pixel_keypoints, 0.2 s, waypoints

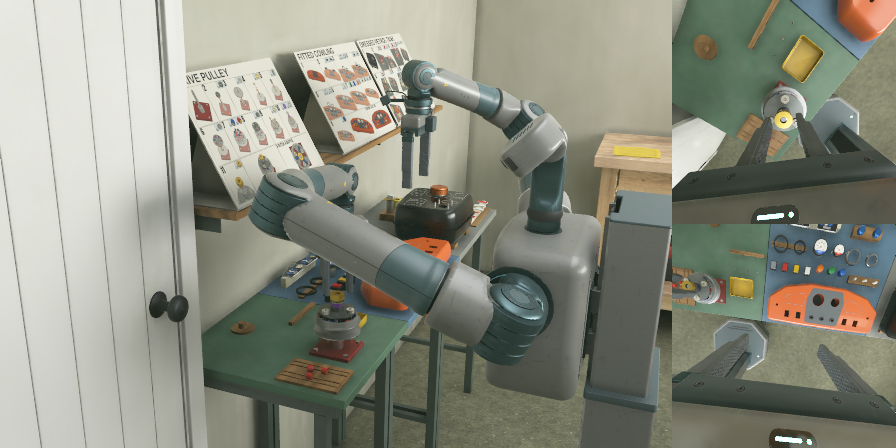R 204 -120 1903, 0 95 31, 40 -28 87, 128. L 4 148 1709, -1 95 31, 94 -10 32, 45. Camera 1632, 0 -95 -31

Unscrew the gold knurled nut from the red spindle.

R580360500569439500587419500 L501529502514599502488605502
